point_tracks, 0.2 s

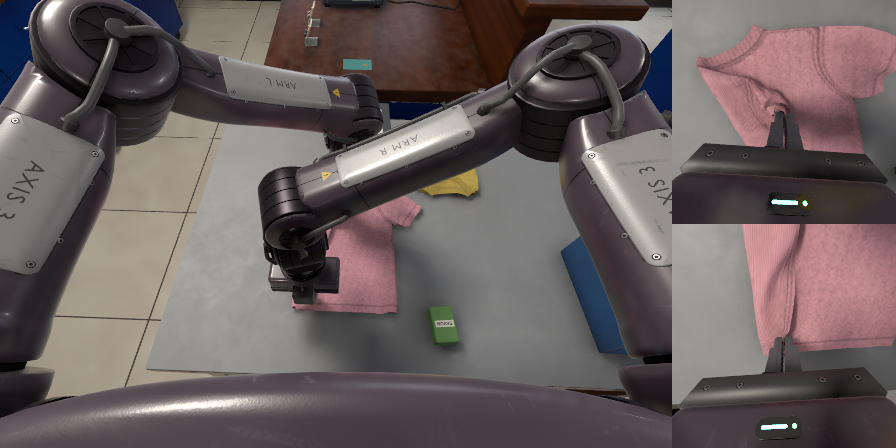R -50 134 600, 0 53 85, 100 3 -2, 3. L 20 -37 698, 0 54 84, 86 43 -28, 3. Base. Head 0 57. Camera 605, 0 -54 -84
0: (303.4, 267.4, 0.498)
1: (302.9, 293.2, 0.600)
2: (314.8, 293.7, 0.600)
10: (345.2, 169.1, 0.597)
11: (348.3, 208.2, 0.695)
12: (339.4, 204.0, 0.701)
base: (0.000, 0.000, 0.000)
head: (-0.001, 1.000)

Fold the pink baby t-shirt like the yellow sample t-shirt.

0: (304.2, 268.2, 0.501)
1: (303.8, 293.8, 0.603)
2: (315.2, 294.3, 0.603)
10: (346.3, 172.9, 0.605)
11: (348.8, 210.6, 0.703)
12: (340.7, 206.6, 0.709)
